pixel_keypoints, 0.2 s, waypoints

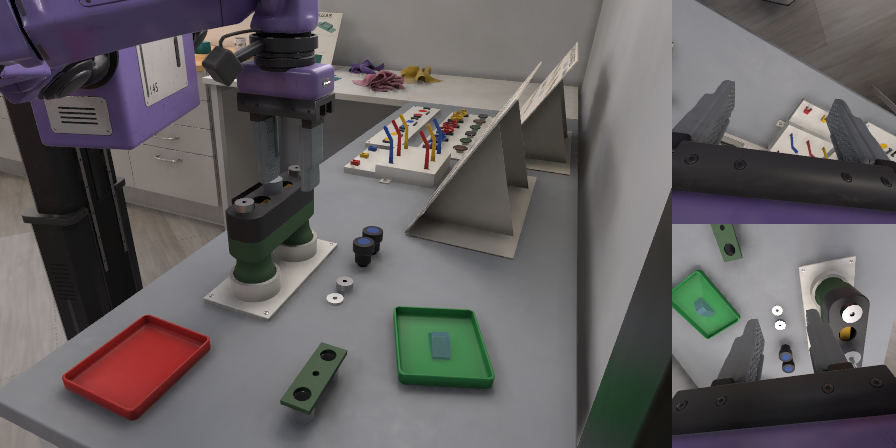R -54 -58 554, -1 89 45, -91 -19 36, 45. L -102 -330 980, -2 89 46, 10 -45 89, 94. Base. Camera 1269, 2 -89 -46

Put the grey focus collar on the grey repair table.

R436249629462399621420388615 L448163500455253500444265500
